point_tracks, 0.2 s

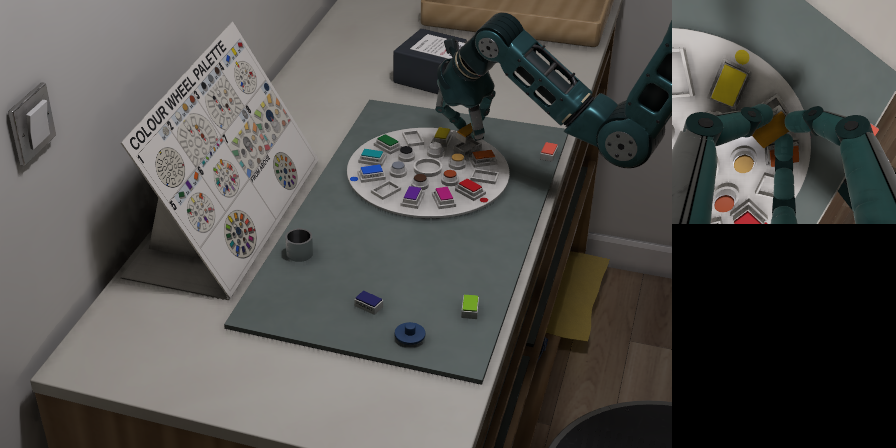R 250 -182 2045, 21 57 79, 93 13 -34, 18, tips 0 -21 152, 9 5 147, -18 10 152. Base. Camera 1121, -3 -81 -58
0: (464.1, 78.7, 1.950)
1: (461.8, 122.2, 2.051)
2: (481.9, 124.2, 2.038)
3: (0.000, -0.021, 0.152)
4: (0.009, 0.005, 0.147)
5: (-0.018, 0.010, 0.152)
base: (0.000, 0.000, 0.000)

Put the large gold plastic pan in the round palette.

0: (464.2, 79.0, 1.954)
1: (465.8, 122.2, 2.054)
2: (477.9, 123.6, 2.046)
3: (0.000, -0.014, 0.149)
5: (-0.008, 0.005, 0.148)
